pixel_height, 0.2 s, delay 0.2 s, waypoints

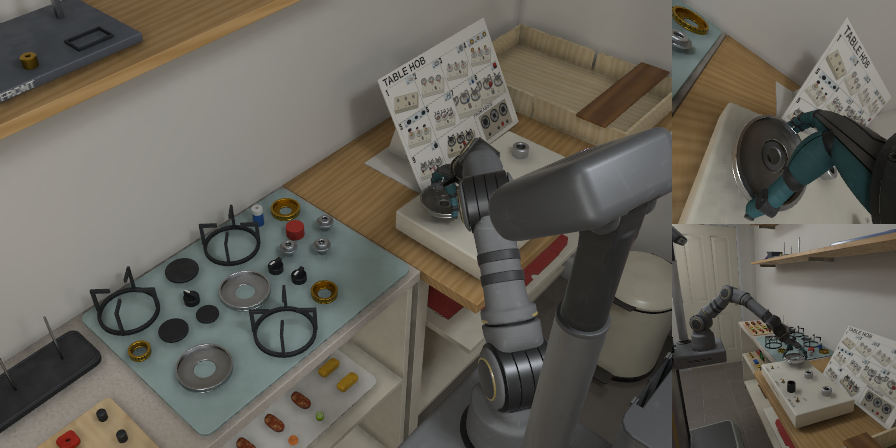R 214 1057 1265, -2 100 1, -26 -1 97, 81, tips 13 -20 98, 18 97 100, 3 96 103. Base. Camera 1159, -2 66 75, 100 3 0

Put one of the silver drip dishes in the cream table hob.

R444199095500500499500t499508503i500490504m500492502 B500500500
